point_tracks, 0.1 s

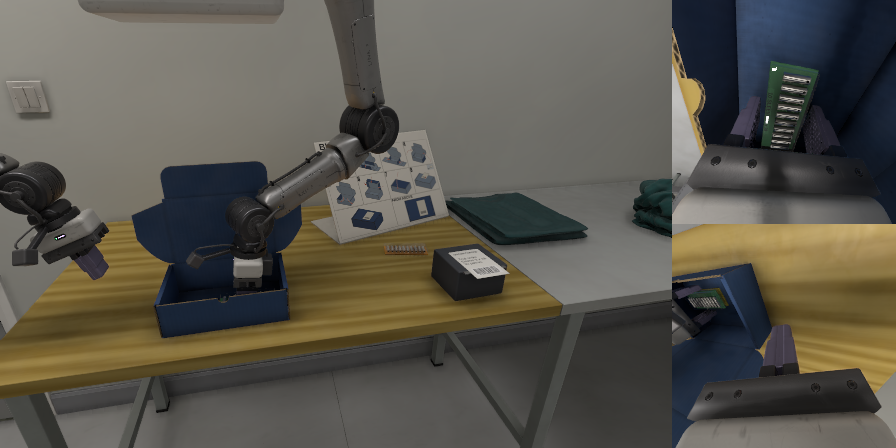R -442 83 694, 34 83 44, -91 40 -5, 0. L -187 150 780, -12 92 37, -22 -39 89, 54. Base. Camera 480, -1 -92 -40
0: (53.1, 213.5, 0.641)
1: (101.9, 265.6, 0.695)
2: (91.7, 270.0, 0.694)
10: (247.6, 243.3, 0.736)
11: (245.3, 285.5, 0.814)
12: (245.7, 305.5, 0.747)
base: (0.000, 0.000, 0.000)

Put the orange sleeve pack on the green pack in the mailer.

0: (53.0, 213.6, 0.641)
1: (102.0, 265.6, 0.695)
2: (91.6, 270.1, 0.693)
10: (246.4, 228.7, 0.724)
11: (244.2, 271.3, 0.808)
12: (244.5, 294.2, 0.729)
